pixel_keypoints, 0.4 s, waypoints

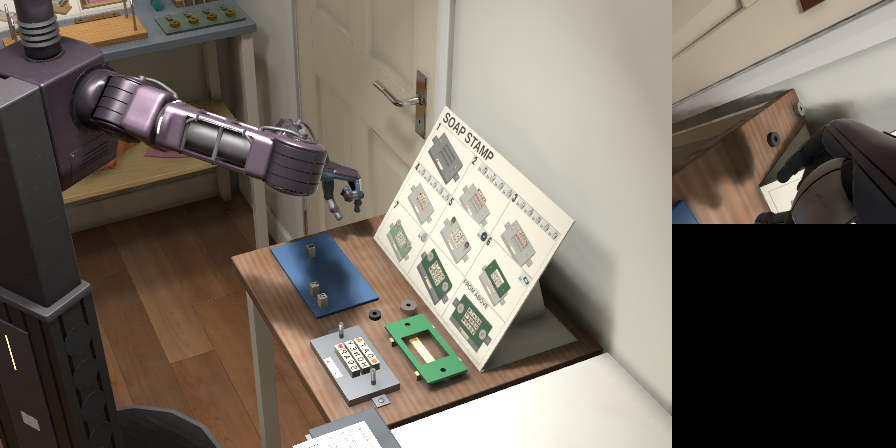R 23 -26 1917, 24 94 26, 84 -33 44, 18, tips 12 18 105, 13 60 105, 5 37 62, -9 34 55, -18 33 50. Base. Camera 1140, -3 -82 -57

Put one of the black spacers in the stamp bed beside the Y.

R525390539537479532550471531t500500500i500500500m500500500r500500500l501500499 B500500500
